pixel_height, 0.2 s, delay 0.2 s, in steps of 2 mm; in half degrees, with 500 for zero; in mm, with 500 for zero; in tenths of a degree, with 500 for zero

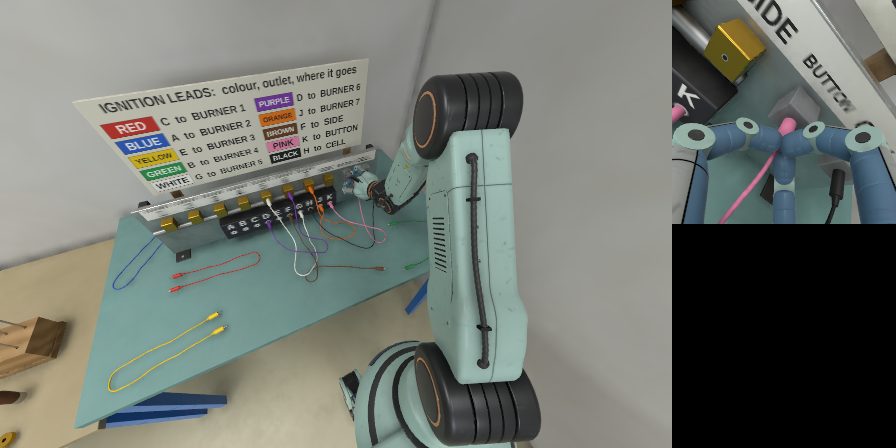R 56 558 656, -44 40 80, 79 -24 56, 3, tips 0 -11 132, 4 3 131, -11 7 132. Base. Camera 1547, 0 78 62, 100 0 0

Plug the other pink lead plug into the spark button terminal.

R351178499500500500518t500491500i512507501m493504500 B500500500
